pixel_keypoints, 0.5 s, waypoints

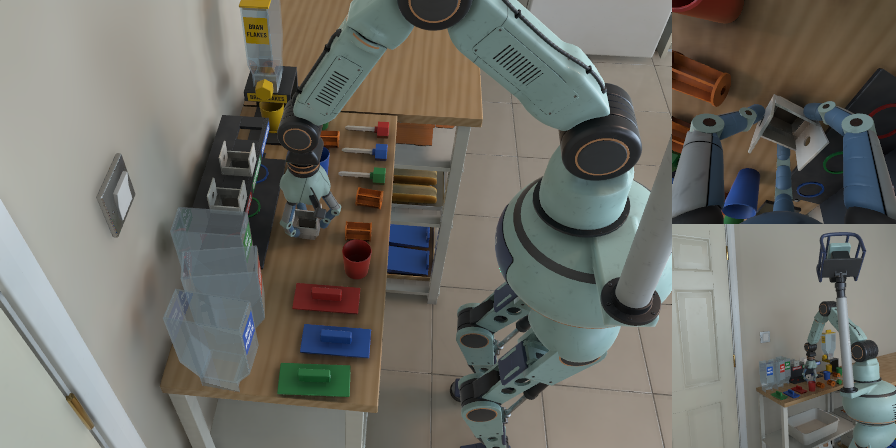R -58 -8 1339, 1 65 76, -98 -13 12, 51, tips 0 -33 146, 30 17 146, -30 16 146. Base. Camera 1878, -1 -64 -76

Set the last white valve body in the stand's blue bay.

R463388475480456478452452476t500510497i484492494m516492494 B500500500
